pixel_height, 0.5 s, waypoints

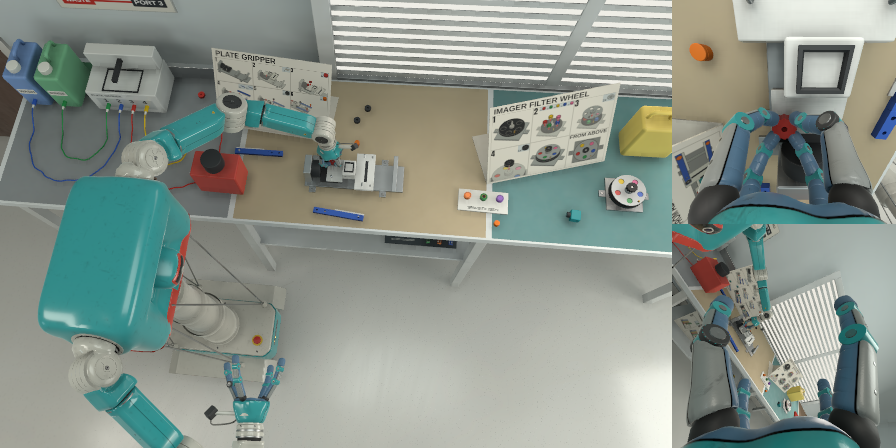R -265 1282 112, 0 7 100, 93 -36 3, 126, tips 0 -73 123, 72 0 123, 0 72 123, -72 0 123. L -117 1747 848, 6 100 -1, 64 -5 -77, 19, tips 0 17 123, 17 0 123, 0 -16 122, -16 0 123. Base. Camera 1814, -6 94 33, 100 6 0

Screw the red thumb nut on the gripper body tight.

R253364531 L332160067509630498485t500484490i477500486m500522487r523500487 B500500500
